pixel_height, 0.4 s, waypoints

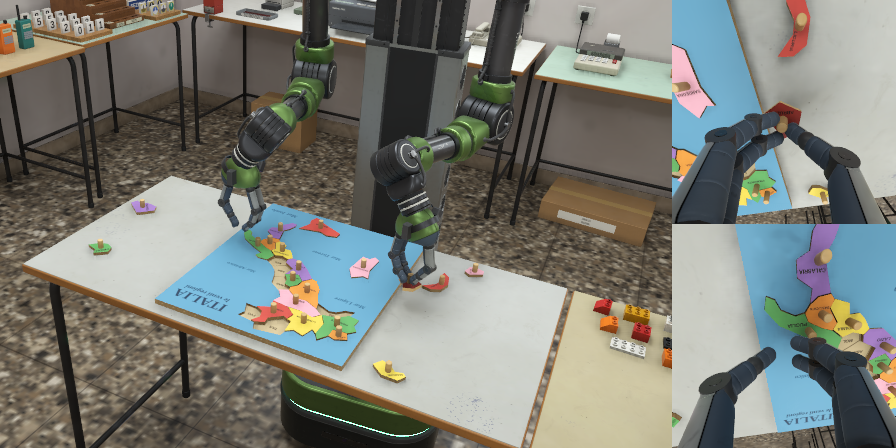R -163 761 1337, 3 99 -11, 91 -7 -41, 16, tips 0 -17 146, 12 16 146, -12 16 146. L 199 752 1141, 0 100 0, 73 0 -68, 3, tips 0 10 145, 12 -13 147, -12 -7 146. Base. Camera 828, 3 49 87, 100 -6 0

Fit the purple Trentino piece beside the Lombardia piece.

R182198073507493503501t500500500i500500500m500500500 L337254084504492501497t500498500i500503499m500500500
